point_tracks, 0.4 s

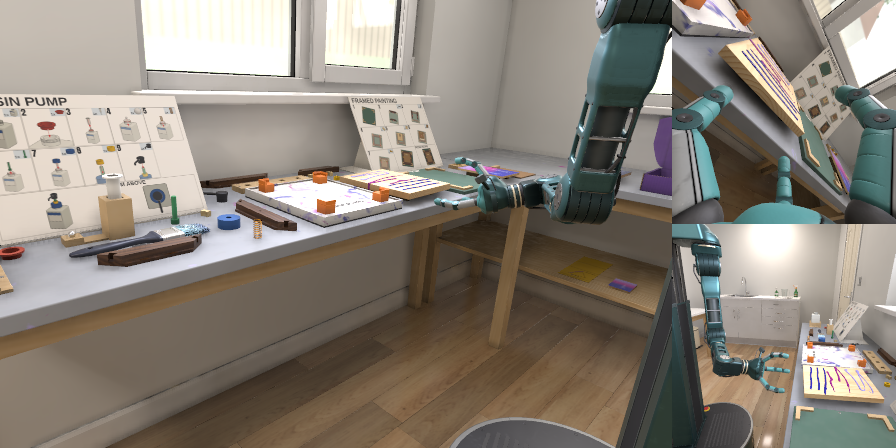R 330 -100 1247, -65 -23 73, 71 -55 45, 130, tips 0 -73 153, 63 36 152, -64 37 152. Base. Camera 1086, 5 -95 -31
0: (493.6, 195.2, 1.160)
1: (438.2, 201.1, 1.213)
2: (470.0, 173.5, 1.281)
3: (0.000, -0.073, 0.153)
4: (0.063, 0.036, 0.152)
5: (-0.064, 0.037, 0.152)
base: (0.000, 0.000, 0.000)

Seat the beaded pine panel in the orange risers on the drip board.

0: (482.4, 192.9, 1.192)
1: (428.6, 200.8, 1.237)
2: (456.3, 168.8, 1.304)
3: (0.000, -0.072, 0.153)
4: (0.064, 0.036, 0.153)
5: (-0.064, 0.036, 0.152)
